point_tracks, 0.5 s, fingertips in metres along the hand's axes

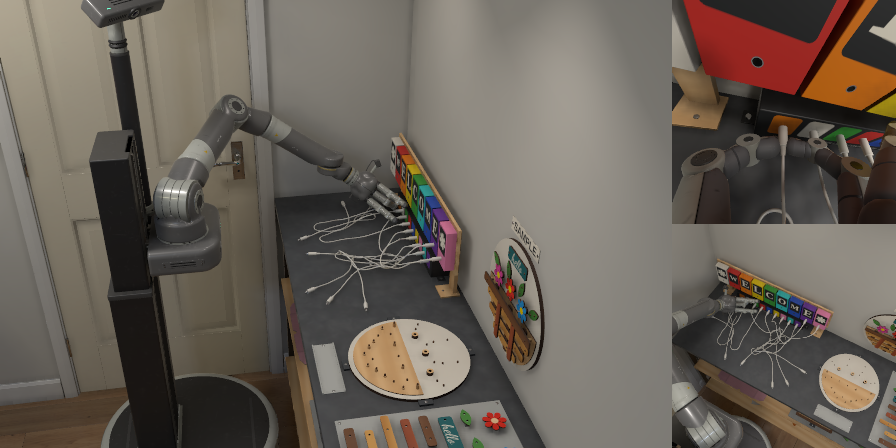R 206 -64 2599, 81 53 25, 13 25 -96, 5, tips 0 -16 157, 30 126 156, 0 12 159, -30 126 156. Base. Camera 2144, -1 -86 -50
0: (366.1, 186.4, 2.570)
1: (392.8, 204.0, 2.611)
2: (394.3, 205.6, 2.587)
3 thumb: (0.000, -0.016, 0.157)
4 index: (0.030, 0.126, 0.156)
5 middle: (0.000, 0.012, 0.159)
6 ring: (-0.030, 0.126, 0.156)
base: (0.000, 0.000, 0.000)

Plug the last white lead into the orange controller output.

0: (362.3, 182.3, 2.561)
1: (388.1, 200.5, 2.610)
2: (390.3, 203.1, 2.572)
3 thumb: (0.000, -0.025, 0.157)
4 index: (0.030, 0.126, 0.155)
5 middle: (0.000, 0.021, 0.160)
base: (0.000, 0.000, -0.001)
